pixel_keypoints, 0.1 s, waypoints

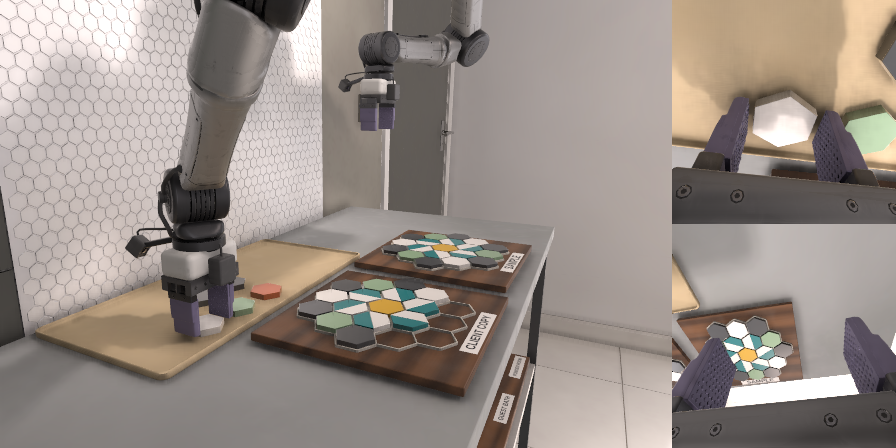R 100 -238 1172, 0 97 23, 47 -21 86, 94. L -184 129 685, 0 97 24, 47 -21 86, 57. Base. Camera 309, 0 -97 -23

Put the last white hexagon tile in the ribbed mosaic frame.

R541273500 L363512500378628477359643525 B500500500
